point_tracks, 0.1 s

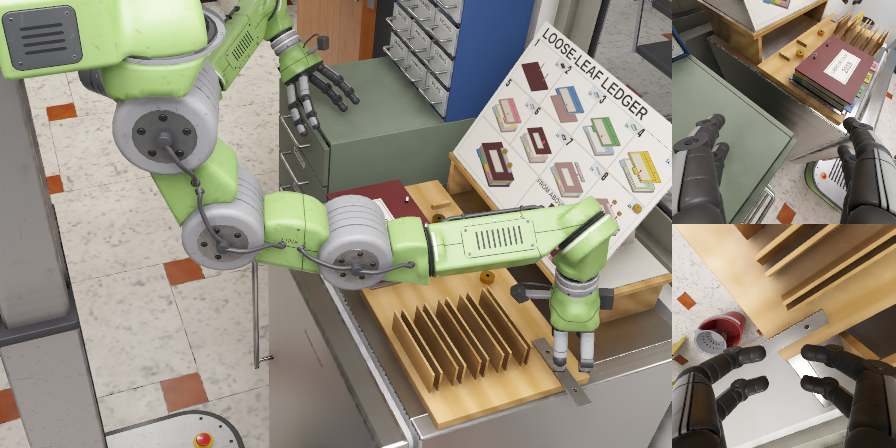R 359 194 1250, 12 74 66, 16 -67 72, 33, tips 18 -25 131, 18 25 130, -18 25 130, -18 -25 131. L -14 -221 1635, 52 85 12, -53 43 -73, 126, tips 18 74 147, 18 -74 147, -18 -74 147, -18 74 147. Base. Camera 1015, 5 -76 -65
0: (573.8, 296.2, 1.170)
1: (569.1, 363.2, 1.230)
2: (567.6, 335.9, 1.269)
3: (0.018, -0.025, 0.131)
4: (0.018, 0.025, 0.130)
5: (-0.018, 0.025, 0.130)
6: (-0.018, -0.025, 0.131)
10: (296.7, 61.3, 1.621)
11: (307.9, 125.4, 1.582)
12: (347.0, 101.5, 1.688)
13: (0.018, 0.074, 0.147)
14: (0.018, -0.074, 0.147)
15: (-0.018, -0.074, 0.147)
16: (-0.018, 0.074, 0.147)
base: (0.000, 0.000, 0.000)

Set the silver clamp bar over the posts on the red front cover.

0: (580.1, 295.7, 1.169)
1: (565.7, 363.5, 1.228)
2: (568.8, 337.6, 1.266)
4: (0.018, 0.025, 0.131)
5: (-0.018, 0.025, 0.131)
10: (296.9, 61.3, 1.621)
11: (308.0, 125.4, 1.582)
12: (347.1, 101.6, 1.689)
